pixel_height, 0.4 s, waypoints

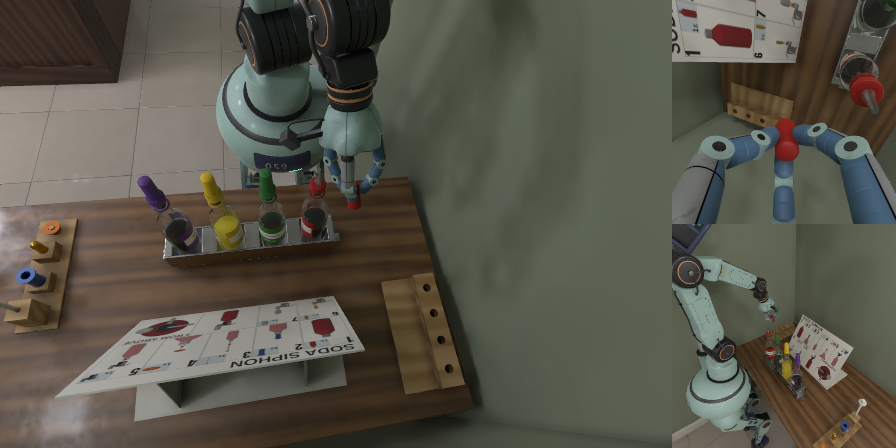R 78 479 305, 16 93 -32, 21 28 94, 14, tips 0 -13 147, 14 9 147, -14 8 146. Base. Camera 811, 9 89 44, 99 -10 0

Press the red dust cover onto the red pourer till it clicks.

R326154360529504514486t500514493i482487489m515492491 B500500500
